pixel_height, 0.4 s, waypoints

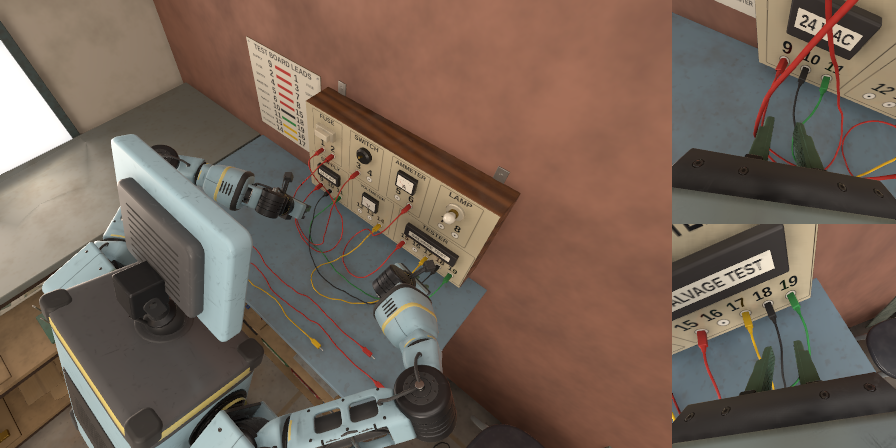R 243 975 503, 52 76 39, 60 1 -80, 28. L -111 973 789, 36 75 56, 84 -1 -54, 28. Base. Camera 1099, 0 81 59, 100 0 0

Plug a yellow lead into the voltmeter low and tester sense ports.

R396294115500537500500 L273223123500466501500
